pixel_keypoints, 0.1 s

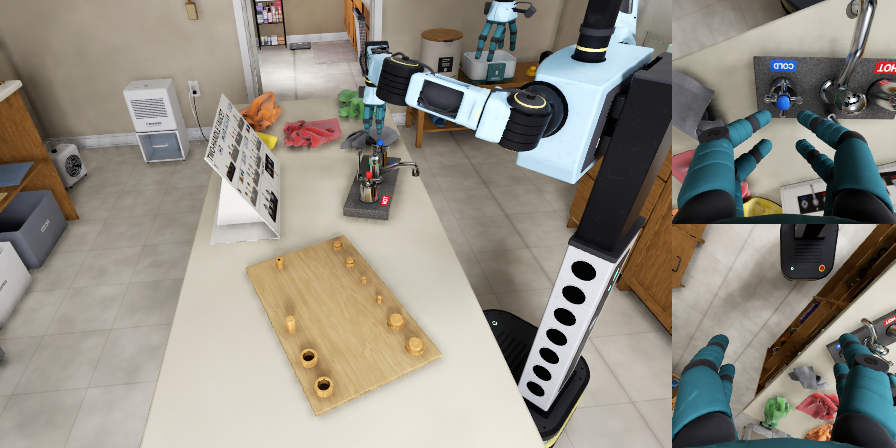R 466 -507 1296, 4 80 60, -70 45 -55, 112, tips 19 -66 131, 19 66 131, -19 66 131, -19 -66 131. L 120 -304 1382, 3 79 61, -22 60 -77, 26, tips 18 21 131, 19 -21 131, -19 -21 131, -19 21 131. Base. Camera 767, -4 -80 -61

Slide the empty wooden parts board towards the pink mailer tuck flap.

R665173500669232500646248500 L538307473537370471537358478t500502500i500498500m500498500r500502500 B500500500
